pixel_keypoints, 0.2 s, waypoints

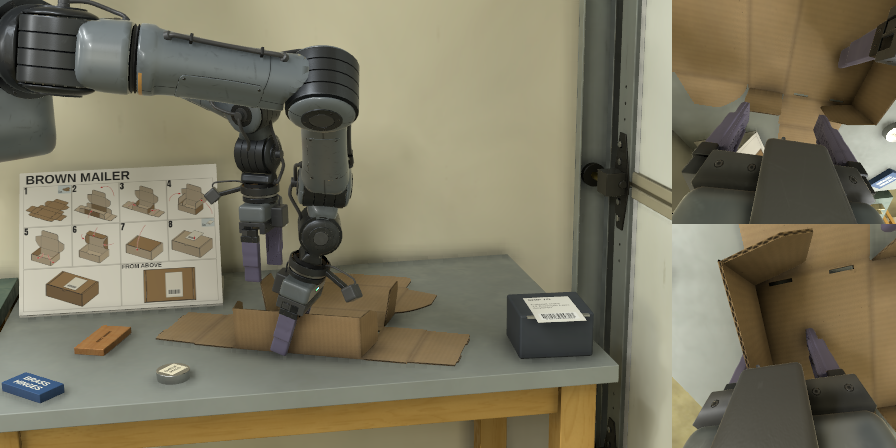R -82 193 1754, -27 89 37, 31 -29 91, 60. L -130 76 1871, 3 97 25, -31 25 -92, 94. Base. Camera 1471, -3 -97 -26

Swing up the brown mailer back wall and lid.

R467586502441691501456668499 L429466516422575517444548516 B500500500
